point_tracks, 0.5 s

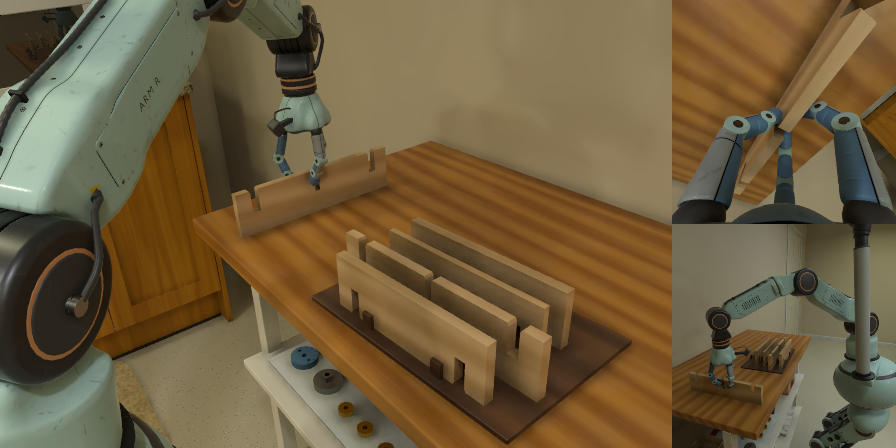R -46 -87 1048, 10 90 42, -56 -29 77, 25, tips 0 -11 148, 22 14 148, -21 14 148. Base. Camera 1315, -7 -88 -46
0: (301.1, 109.0, 0.998)
1: (316.3, 177.5, 1.030)
2: (303.0, 171.8, 1.065)
3: (0.000, -0.011, 0.148)
4: (0.022, 0.014, 0.148)
5: (-0.021, 0.014, 0.148)
base: (0.000, 0.000, 0.000)

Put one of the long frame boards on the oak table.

0: (301.2, 110.4, 0.999)
1: (320.2, 180.5, 1.022)
2: (299.5, 171.5, 1.076)
3: (0.000, -0.024, 0.146)
4: (0.032, 0.019, 0.148)
5: (-0.030, 0.019, 0.149)
